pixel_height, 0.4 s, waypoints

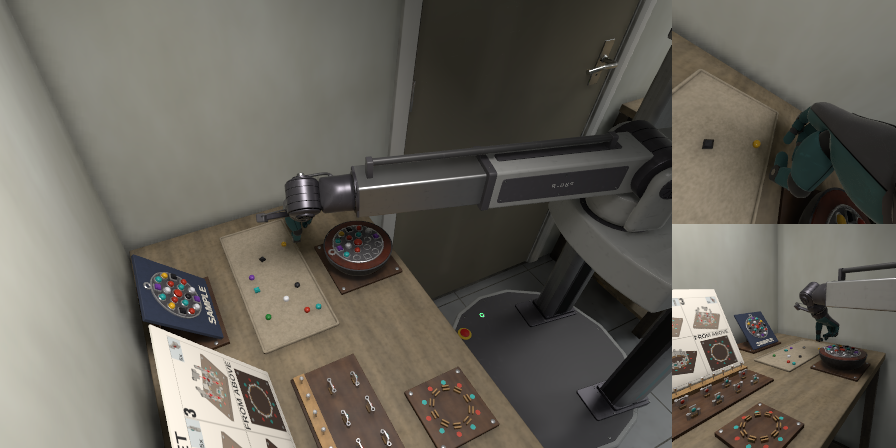R -101 780 777, 1 100 -1, -20 1 98, 2, tips 18 33 104, 18 62 105, 7 36 86, -9 32 78, -19 32 70. Base. Camera 828, 0 69 72, 100 0 0

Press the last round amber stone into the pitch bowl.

R284241014502500501499t500500500i500500500m500500499r500500499l500500501 B500500500
